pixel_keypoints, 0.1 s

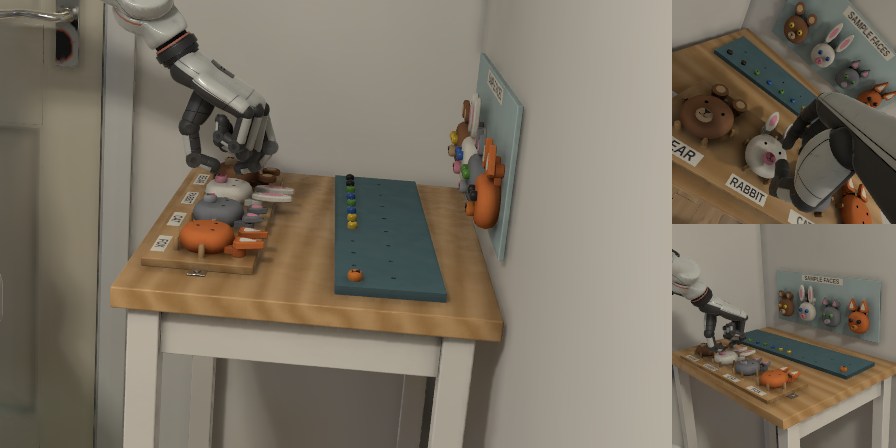R -165 -72 1701, -8 96 26, 100 8 3, 8, tips 24 45 154, 25 86 155, 9 63 92, -14 60 81, -31 59 74. Base. Camera 460, 8 -96 -28

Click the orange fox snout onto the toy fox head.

R410316477394433477415436477t500500500i500502500m500500509r500498507l501498506 B500500500
